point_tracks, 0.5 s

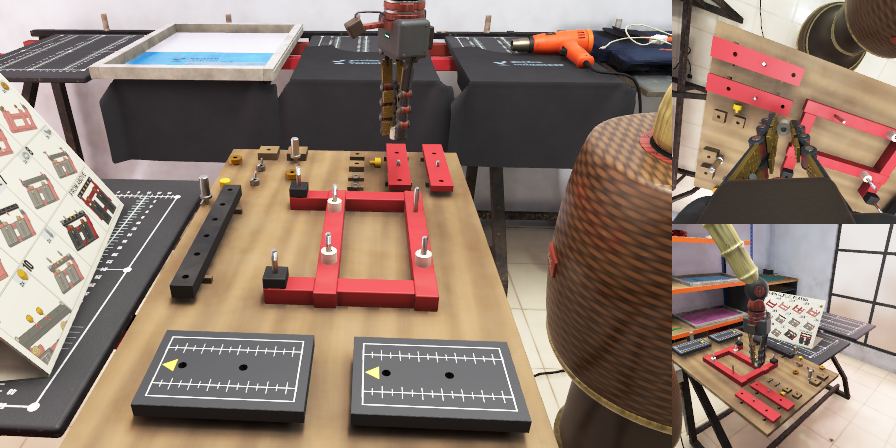R 105 -168 936, 0 86 51, 31 48 -82, 20. Camera 461, -1 -87 -50
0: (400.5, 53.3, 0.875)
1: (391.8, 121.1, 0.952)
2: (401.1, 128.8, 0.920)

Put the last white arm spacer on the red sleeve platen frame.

0: (423.0, 71.7, 0.784)
1: (412.2, 146.0, 0.857)
2: (421.7, 154.0, 0.829)
